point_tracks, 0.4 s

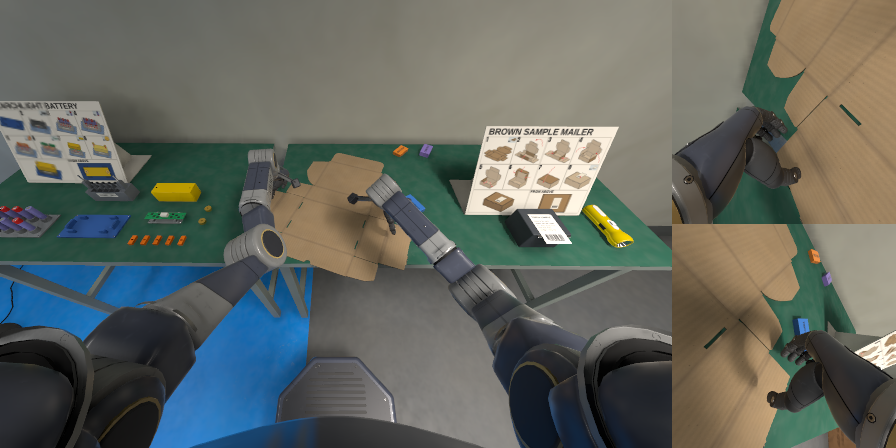R 203 -3 764, 28 75 60, 35 -67 66, 60, tips 15 10 124, 21 84 125, 4 85 125, -12 85 122, -28 87 109. L -226 -129 862, -36 56 75, -35 67 -66, 60, tips 15 -10 124, 21 -84 125, 4 -85 125, -12 -85 122, -28 -87 109. Base. Head 0 53. Camera 646, 0 -60 -80
0: (389.7, 193.2, 0.692)
1: (392.4, 230.3, 0.738)
2: (396.5, 214.7, 0.790)
3: (0.015, 0.010, 0.124)
4: (0.021, 0.084, 0.125)
5: (0.004, 0.085, 0.125)
6: (-0.012, 0.085, 0.122)
7: (-0.028, 0.087, 0.109)
10: (281.7, 166.1, 0.772)
11: (270.6, 195.5, 0.836)
12: (281.5, 183.7, 0.889)
13: (0.015, -0.010, 0.124)
14: (0.021, -0.084, 0.125)
15: (0.004, -0.085, 0.125)
16: (-0.012, -0.085, 0.122)
17: (-0.028, -0.087, 0.109)
base: (0.000, 0.000, 0.000)
head: (-0.002, 0.918)

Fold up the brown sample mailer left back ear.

0: (388.7, 195.0, 0.701)
1: (391.4, 231.5, 0.747)
2: (395.5, 216.0, 0.800)
3: (0.015, 0.009, 0.124)
10: (282.0, 167.6, 0.781)
11: (271.0, 196.5, 0.844)
12: (281.7, 184.8, 0.897)
13: (0.015, -0.009, 0.124)
head: (-0.004, 0.918)
